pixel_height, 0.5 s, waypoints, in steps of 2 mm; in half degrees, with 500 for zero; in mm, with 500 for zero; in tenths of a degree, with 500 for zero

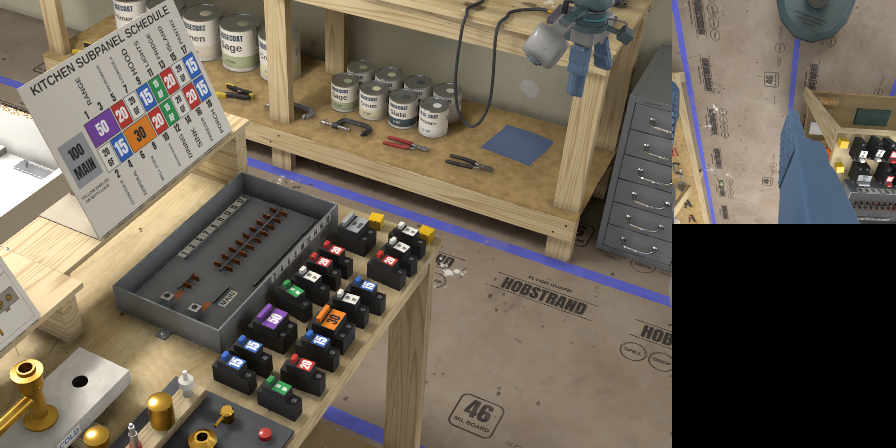R 472 900 1573, 0 100 0, -67 0 -74, 90. Base. Camera 2065, 0 62 79, 100 0 0

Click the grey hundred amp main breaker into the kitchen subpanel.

R574088582500500500500 B551589533
